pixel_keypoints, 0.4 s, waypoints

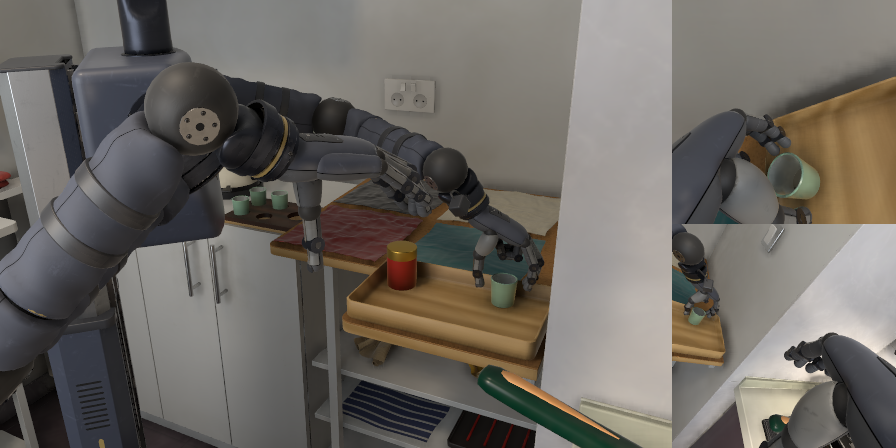R 26 6 647, 33 80 50, 81 -51 28, 96, tips 15 -12 123, 21 106 124, 4 106 125, -13 107 122, -28 104 102. L 289 98 1095, 4 93 37, -99 -1 13, 64, tips 15 -7 124, 24 -86 125, 7 -86 125, -10 -40 66, -21 -40 59. Base. Camera 1421, -3 -93 -37

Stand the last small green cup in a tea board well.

R485353501478551500569465501 L670486501643582500688584501t500495500i500505500m500505500l500500500 B500500499
